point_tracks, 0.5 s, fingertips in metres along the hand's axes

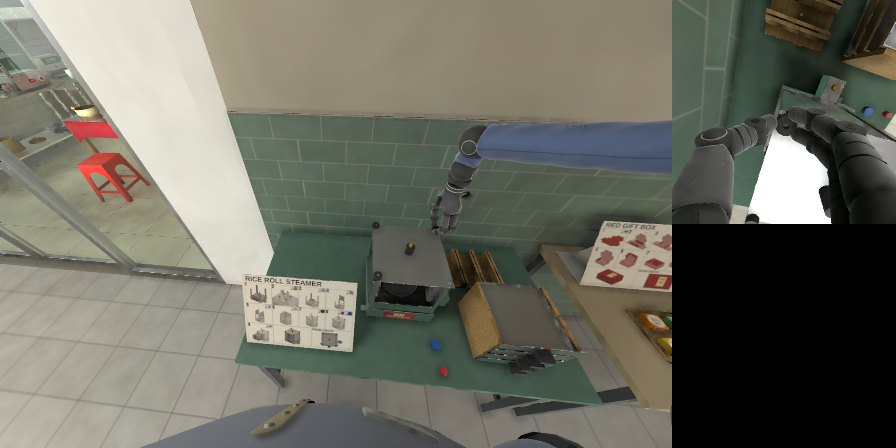R 408 8 905, 0 70 72, 14 71 -69, 15, tips 0 -20 175, 15 15 176, -15 21 177. Base. Camera 973, 0 -70 -72
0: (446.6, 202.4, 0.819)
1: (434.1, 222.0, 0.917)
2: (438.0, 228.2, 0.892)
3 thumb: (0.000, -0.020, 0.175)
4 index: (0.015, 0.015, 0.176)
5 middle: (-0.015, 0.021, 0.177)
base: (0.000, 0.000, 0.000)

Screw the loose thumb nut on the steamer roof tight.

0: (447.1, 203.3, 0.816)
1: (437.8, 224.9, 0.906)
2: (435.1, 227.3, 0.897)
3 thumb: (0.000, -0.003, 0.168)
4 index: (0.015, 0.012, 0.176)
5 middle: (-0.015, 0.001, 0.169)
